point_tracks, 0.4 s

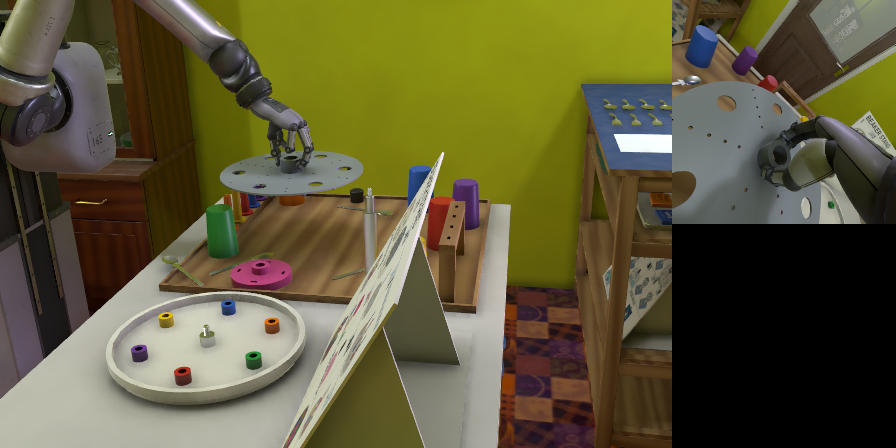R -78 -109 1287, 5 93 37, 90 11 -42, 29, tips 13 17 105, 20 59 105, 5 59 105, -9 35 47. Base. Camera 1336, -4 -93 -37
0: (284.5, 90.4, 1.243)
1: (277.5, 158.5, 1.297)
2: (302.5, 160.8, 1.276)
3: (0.013, 0.017, 0.105)
4: (0.020, 0.059, 0.105)
5: (0.005, 0.059, 0.105)
6: (-0.009, 0.035, 0.047)
base: (0.000, 0.000, 0.000)

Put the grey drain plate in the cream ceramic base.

0: (245.0, 94.4, 1.154)
1: (244.1, 167.3, 1.208)
2: (259.8, 170.3, 1.188)
3: (0.015, 0.039, 0.098)
4: (0.019, 0.048, 0.103)
5: (0.005, 0.048, 0.102)
